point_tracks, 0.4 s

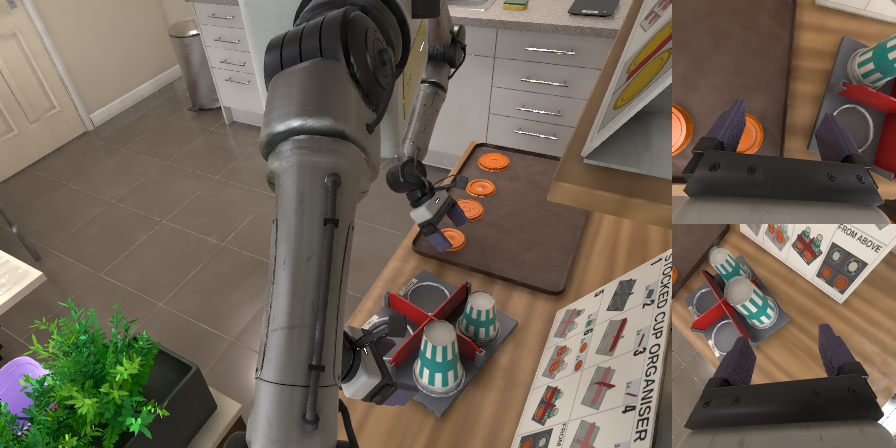R 90 230 772, 75 33 57, 30 60 -74, 78. L 271 20 1156, 64 75 16, -54 59 -59, 87. Base. Camera 896, -11 -75 -65
0: (335.3, 356.2, 0.703)
1: (381.1, 345.2, 0.809)
2: (405.4, 396.8, 0.736)
10: (419.3, 192.6, 1.137)
11: (441.5, 245.5, 1.124)
12: (459.9, 218.1, 1.188)
base: (0.000, 0.000, 0.000)

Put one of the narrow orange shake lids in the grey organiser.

0: (335.2, 356.1, 0.704)
1: (381.0, 345.1, 0.809)
2: (405.3, 396.8, 0.736)
10: (414.2, 185.4, 1.208)
11: (435.7, 234.8, 1.199)
12: (451.5, 208.9, 1.265)
